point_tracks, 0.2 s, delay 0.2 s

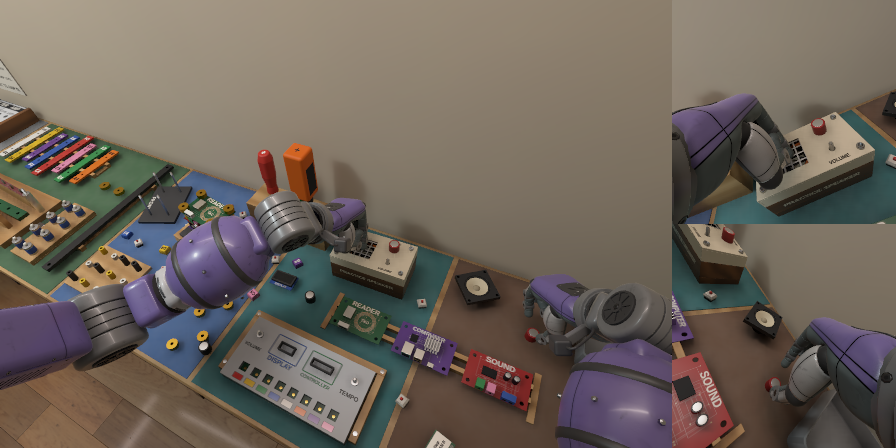R 326 163 618, 8 67 74, -8 -73 68, 18, tips 15 24 124, 15 70 125, 6 43 74, -10 41 66. L 50 36 716, 34 61 72, -41 78 -47, 0, tips 21 -44 81, 18 -42 122, 6 -44 75, -10 -40 67. Base. Camera 630, -7 -67 -74
0: (560.9, 281.8, 0.530)
1: (539.7, 333.6, 0.606)
2: (529.7, 312.6, 0.631)
3: (0.015, 0.024, 0.124)
4: (0.015, 0.070, 0.125)
5: (0.006, 0.043, 0.074)
6: (-0.010, 0.041, 0.066)
10: (340.4, 201.0, 0.630)
11: (359.6, 246.6, 0.711)
12: (363.6, 238.0, 0.720)
13: (0.021, -0.044, 0.081)
14: (0.018, -0.042, 0.122)
15: (0.006, -0.044, 0.075)
16: (-0.010, -0.040, 0.067)
base: (0.000, 0.000, 0.000)

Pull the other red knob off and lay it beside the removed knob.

0: (516.9, 250.7, 0.541)
1: (502.6, 304.9, 0.617)
2: (491.3, 285.9, 0.642)
5: (0.006, 0.043, 0.073)
6: (-0.010, 0.041, 0.065)
10: (340.9, 209.6, 0.641)
11: (358.6, 254.6, 0.721)
12: (362.6, 246.2, 0.731)
14: (0.019, -0.037, 0.119)
16: (-0.009, -0.039, 0.067)
